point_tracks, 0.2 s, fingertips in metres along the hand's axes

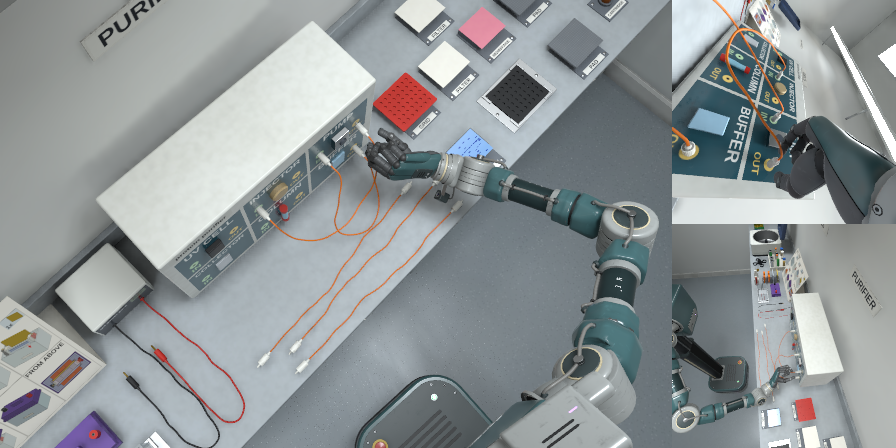R 81 -174 1391, -69 -70 20, -68 53 -50, 14, tips 9 24 124, 21 59 117, 6 47 94, -10 40 66, -21 39 60. Base. Camera 1483, 1 -28 -96
0: (414.5, 179.3, 1.368)
1: (379.0, 136.2, 1.400)
2: (368.4, 143.8, 1.383)
3 thumb: (0.009, 0.024, 0.124)
4 index: (0.021, 0.059, 0.117)
5 middle: (0.006, 0.047, 0.094)
6 ring: (-0.010, 0.040, 0.066)
7 little: (-0.021, 0.039, 0.060)
base: (0.000, 0.000, 0.000)

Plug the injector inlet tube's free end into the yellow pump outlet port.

0: (413.6, 179.5, 1.367)
1: (378.3, 136.2, 1.400)
2: (367.3, 144.1, 1.382)
4 index: (0.021, 0.061, 0.118)
5 middle: (0.006, 0.047, 0.095)
7 little: (-0.021, 0.039, 0.059)
